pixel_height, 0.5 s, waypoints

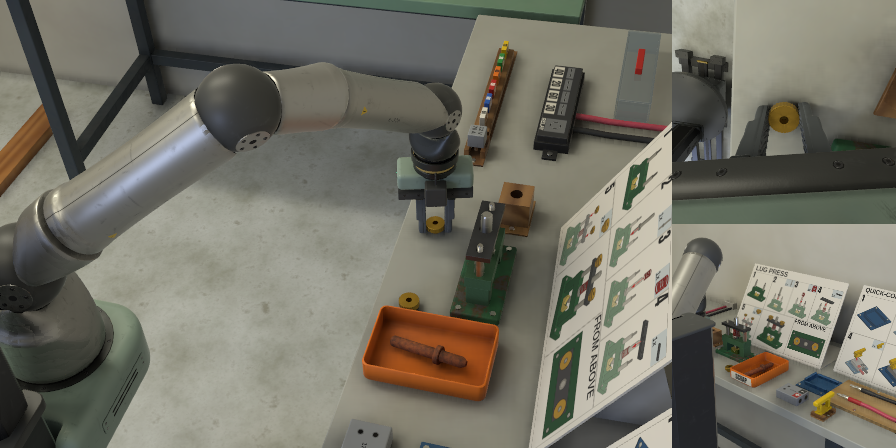R 68 1118 1122, 0 100 0, 100 0 -3, 29. Base. Camera 1132, -5 70 71, 100 8 0

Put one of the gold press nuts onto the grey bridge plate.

R438184100500471500471
